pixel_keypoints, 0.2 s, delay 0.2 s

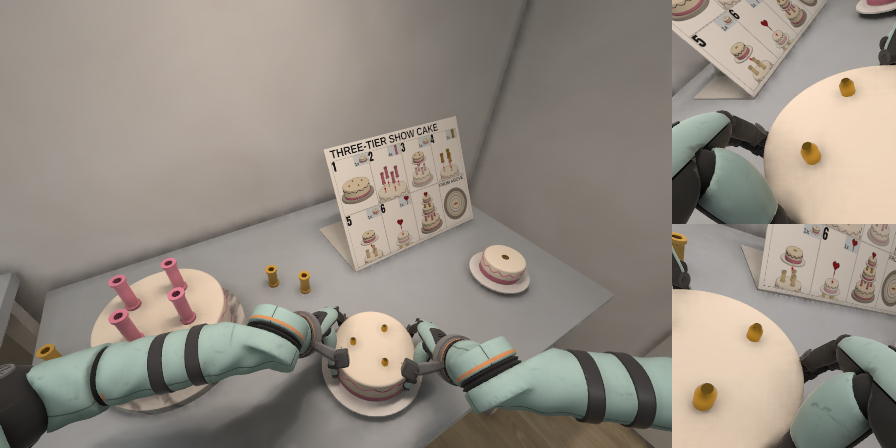R 125 232 540, -34 70 63, 18 -61 77, 81, tips 11 -10 103, 17 88 105, 3 87 105. L 8 219 556, 34 77 54, -17 61 -77, 81, tips 10 10 103, 17 -88 104, 4 -88 105. Base. Head 0 25. Camera 565, 0 -78 -63

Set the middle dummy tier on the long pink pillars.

R608638483569733484569651486t504503501i502499501m500500500 L480610482501710491508642478t503493502i501503502m500502500
